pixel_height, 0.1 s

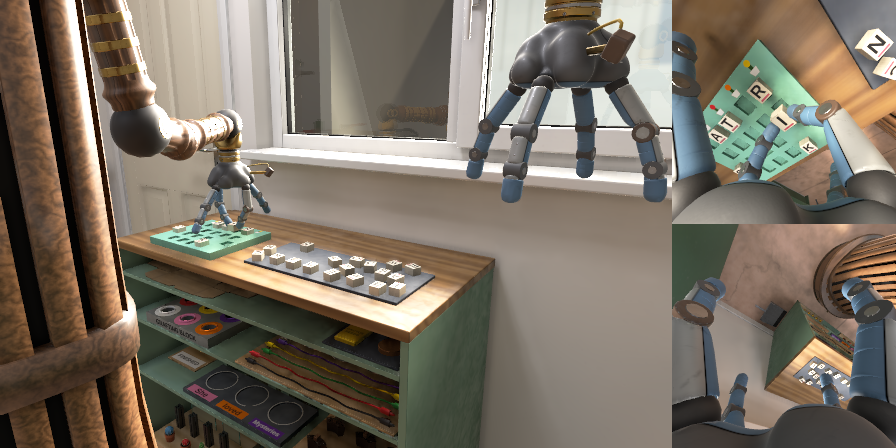R 274 99 577, 0 100 0, -69 0 73, 195, tips 0 -110 179, 109 0 179, 0 109 179, -109 0 179. L -302 348 1305, 1 100 0, 81 -1 -59, 23, tips 0 20 179, 136 0 165, 0 -23 179, -136 0 165. Base. Camera 419, 0 26 96, 100 1 0

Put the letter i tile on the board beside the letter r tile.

R552175320 L233223064500501501485t500497499i500500500m500504498r500500500 B500500500
